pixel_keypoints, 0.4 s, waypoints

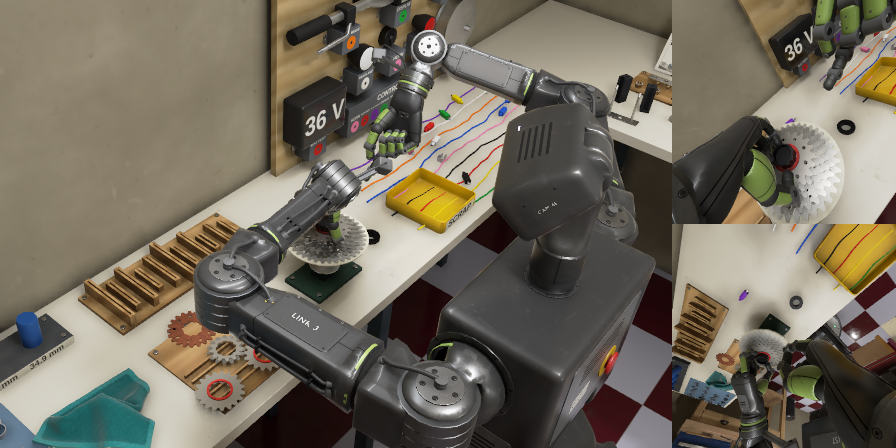R 59 -130 1465, -62 62 -49, 18 71 68, 0, tips 33 78 95, 28 110 122, 5 41 64, -10 37 59, -22 37 54. L -19 10 1484, 11 71 70, 51 56 -65, 25, tips 16 -19 106, 17 -75 108, 6 -45 65, -10 -42 57, -22 -41 52. Base. Camera 1067, 5 -77 -63

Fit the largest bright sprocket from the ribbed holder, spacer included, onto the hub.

Rt500500500i500500500m500499500r500500501l500500500 L481435500496519499482495501t499503501i500497500m500501507r500501504l500501503 B500500500
